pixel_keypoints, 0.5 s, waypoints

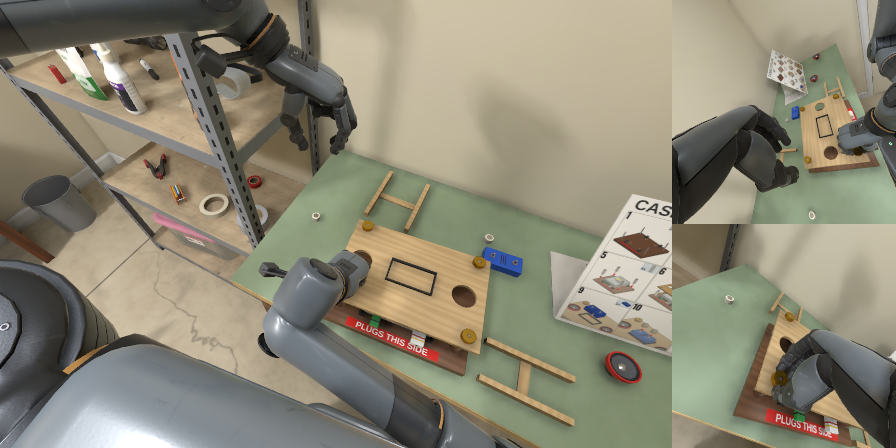R 12 127 610, 1 60 80, 56 -66 49, 17, tips 17 29 123, 25 65 125, 6 60 124, -14 43 56. L -26 -127 465, 0 60 80, -100 0 0, 32, tips 17 -22 123, 26 -71 125, 6 -71 125, -13 -40 66. Base. Camera 1494, 0 -60 -80

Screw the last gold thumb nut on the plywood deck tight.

R505542498504605489506575504t500495500i500505500m500505500r500500500 L478257500466376500497377500t500501500i500500500m500500500r500500500 B500500500
